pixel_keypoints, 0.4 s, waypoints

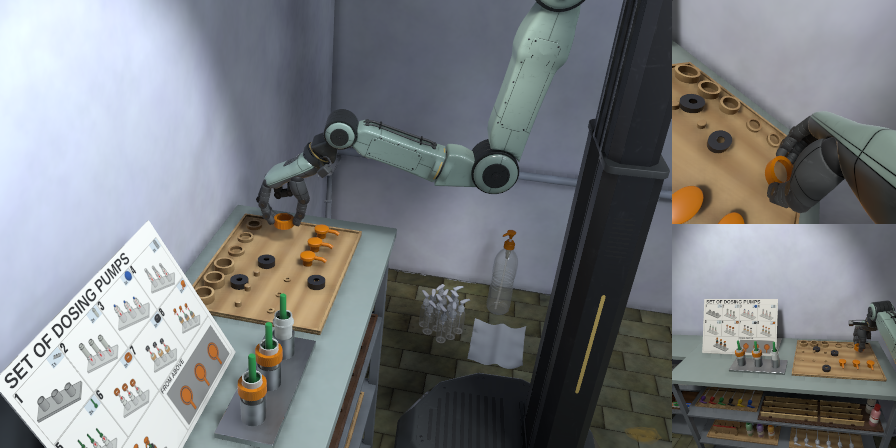R -122 -16 1650, -4 86 50, -97 -15 18, 39, tips 20 25 149, 30 83 150, 8 83 150, -13 50 70. Camera 883, 4 -87 -50

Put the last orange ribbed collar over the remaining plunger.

R446421434456497437437492436t501516497i499493498m500493498r500503497
